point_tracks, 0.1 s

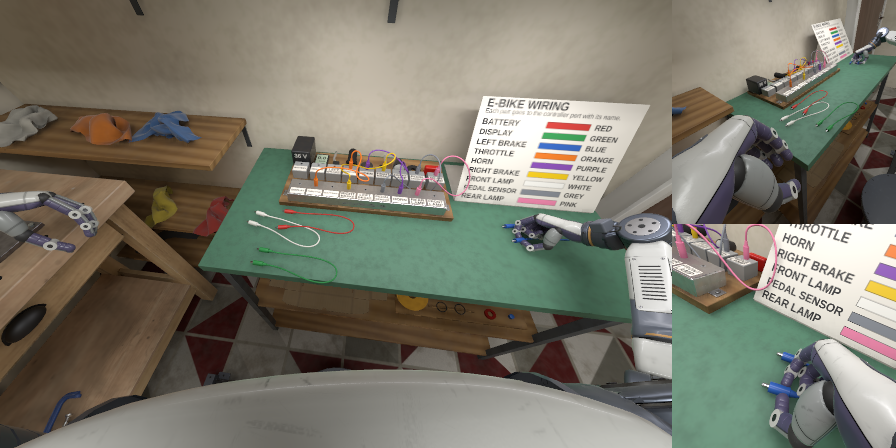R 524 51 646, -43 58 69, -9 -79 61, 1, tips 18 34 106, 20 57 107, 7 44 64, -10 41 57, -21 40 52. L -495 27 428, 50 69 52, -61 71 -36, 24, tips 15 -28 124, 21 -66 125, 4 -66 125, -12 -67 122, -27 -69 109. Base. Camera 537, 0 -61 -79
0: (564.0, 215.7, 0.563)
1: (518.8, 243.8, 0.640)
2: (514.6, 237.7, 0.652)
3: (0.018, 0.034, 0.106)
4: (0.020, 0.057, 0.107)
5: (0.007, 0.044, 0.064)
6: (-0.010, 0.041, 0.057)
7: (-0.021, 0.040, 0.052)
10: (-5.4, 188.8, 0.365)
11: (64.0, 245.7, 0.420)
12: (87.4, 228.9, 0.436)
13: (0.015, -0.028, 0.124)
14: (0.021, -0.066, 0.125)
15: (0.004, -0.066, 0.125)
16: (-0.012, -0.067, 0.122)
17: (-0.027, -0.069, 0.109)
base: (0.000, 0.000, 0.000)

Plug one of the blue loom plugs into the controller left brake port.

0: (564.5, 215.1, 0.562)
1: (519.2, 243.4, 0.638)
2: (515.0, 237.4, 0.651)
3: (0.019, 0.041, 0.102)
4: (0.020, 0.049, 0.103)
5: (0.007, 0.045, 0.063)
6: (-0.010, 0.043, 0.056)
7: (-0.021, 0.041, 0.051)
10: (-5.5, 188.7, 0.365)
11: (64.1, 245.6, 0.420)
12: (87.2, 228.9, 0.436)
